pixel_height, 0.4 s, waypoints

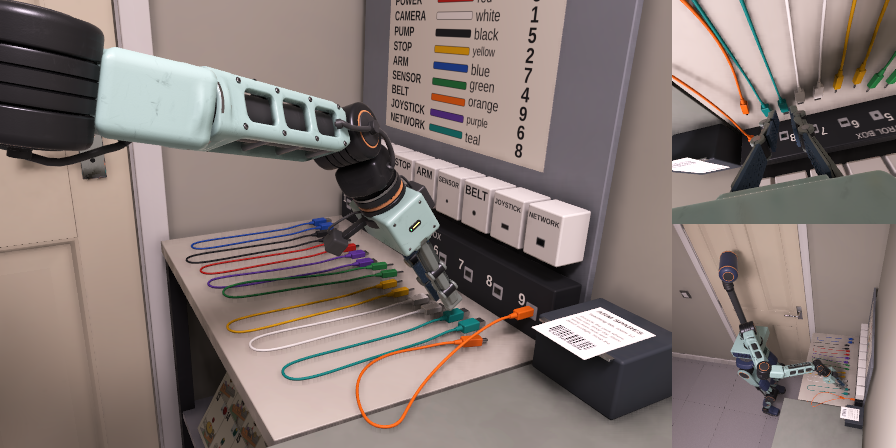R 153 353 733, 51 82 26, -46 0 89, 21. Base. Camera 405, 0 33 94, 100 -1 0

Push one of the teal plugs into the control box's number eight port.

R445305025501497499500 B500500500
